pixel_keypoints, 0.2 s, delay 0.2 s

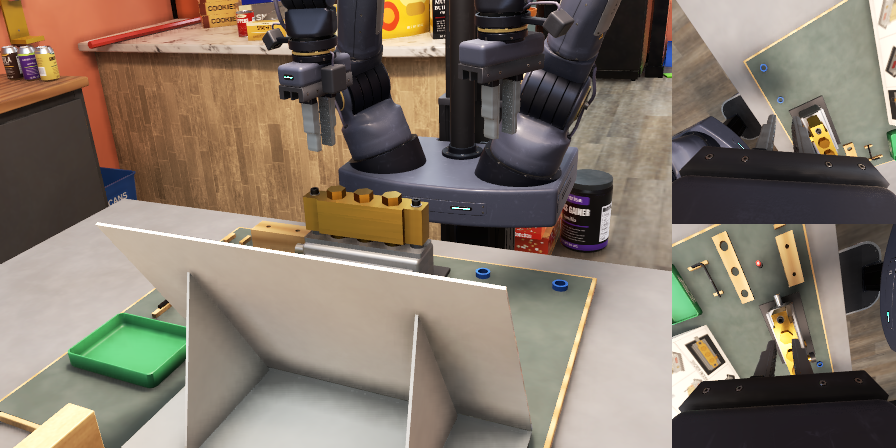R -22 -126 1021, 7 91 41, 63 -36 68, 22. L 226 -133 932, 8 91 41, -85 28 -45, 22. Base. Camera 542, -8 -91 -41

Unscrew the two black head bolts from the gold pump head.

R464272506460394510483385502 L599260519585389531615388503 B500500500
